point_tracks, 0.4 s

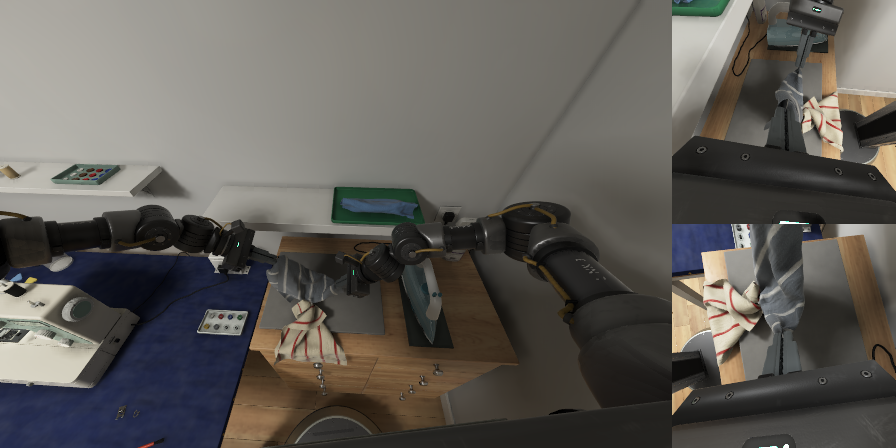R 13 188 705, -52 44 73, 6 -84 54, 2. L -187 103 653, 77 38 51, -6 84 -53, 2. Base. Head -5 45. Camera 1644, 0 -71 -71
0: (362.3, 272.1, 0.617)
1: (339.0, 286.2, 0.699)
2: (339.4, 279.4, 0.711)
10: (229.1, 244.7, 0.592)
11: (270.0, 261.8, 0.647)
12: (271.6, 254.8, 0.659)
base: (0.000, 0.000, 0.000)
head: (-0.087, 0.787)

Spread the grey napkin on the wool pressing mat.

0: (364.3, 276.1, 0.636)
1: (339.2, 289.5, 0.713)
2: (339.6, 282.6, 0.726)
10: (227.7, 226.6, 0.535)
11: (270.9, 249.4, 0.592)
12: (272.9, 242.0, 0.605)
